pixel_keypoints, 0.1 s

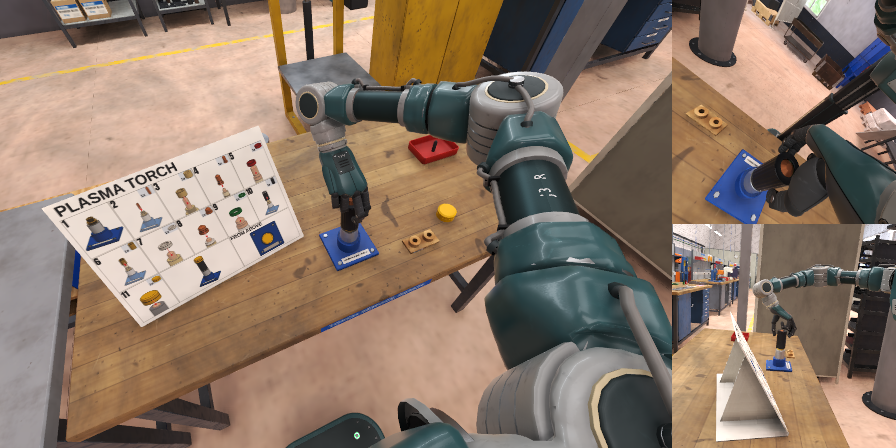R 33 -41 657, 1 60 80, 45 71 -54, 52, tips 15 13 124, 24 80 125, 6 80 125, -10 40 66, -21 39 60. Base. Head -24 53. Camera 661, 0 -60 -80

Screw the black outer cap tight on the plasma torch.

R516409500507457496521485504t500505500i500495500m500495500r500500500l500500500 B500500500
